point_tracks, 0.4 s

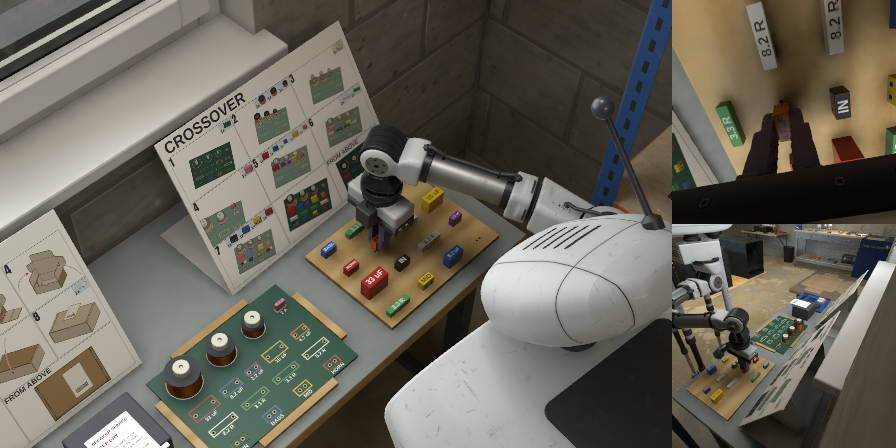R 75 26 1748, 0 63 78, 70 55 -45, 13. Base. Camera 2180, 0 -63 -77
0: (380.2, 192.8, 1.655)
1: (371.1, 232.6, 1.755)
2: (384.7, 243.1, 1.741)
base: (0.000, 0.000, 0.000)

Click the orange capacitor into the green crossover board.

0: (356.0, 208.0, 1.605)
1: (350.8, 250.4, 1.703)
2: (359.2, 257.0, 1.694)
